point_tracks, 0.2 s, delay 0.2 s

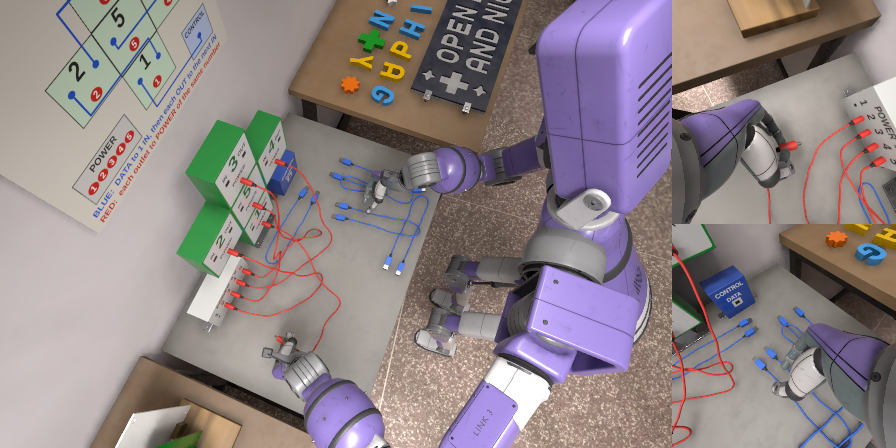R 85 -52 1084, -40 72 57, -20 -67 71, 13, tips 15 27 125, 15 66 126, 7 44 74, -10 40 66. L -120 278 964, -7 -46 89, 37 -84 -40, 2, tips 19 -34 106, 18 -57 108, 7 -45 64, -10 -42 57. Base. Camera 1094, -1 -36 -93
0: (387.7, 168.0, 1.016)
1: (368.2, 207.5, 1.072)
2: (365.1, 199.7, 1.096)
3: (0.015, 0.027, 0.125)
4: (0.015, 0.066, 0.126)
5: (0.007, 0.044, 0.074)
6: (-0.010, 0.040, 0.066)
10: (282.6, 379.4, 0.858)
11: (286.2, 335.9, 0.960)
12: (283.2, 342.6, 0.969)
13: (0.019, -0.034, 0.106)
14: (0.018, -0.057, 0.108)
15: (0.007, -0.045, 0.064)
16: (-0.010, -0.042, 0.057)
base: (0.000, 0.000, 0.000)

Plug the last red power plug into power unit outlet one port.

0: (387.7, 167.9, 1.016)
1: (368.3, 207.5, 1.072)
2: (365.1, 199.7, 1.096)
4: (0.015, 0.067, 0.125)
6: (-0.010, 0.040, 0.067)
10: (274.5, 373.7, 0.879)
11: (270.9, 331.5, 0.977)
12: (269.4, 337.7, 0.986)
13: (0.018, -0.037, 0.105)
14: (0.019, -0.053, 0.106)
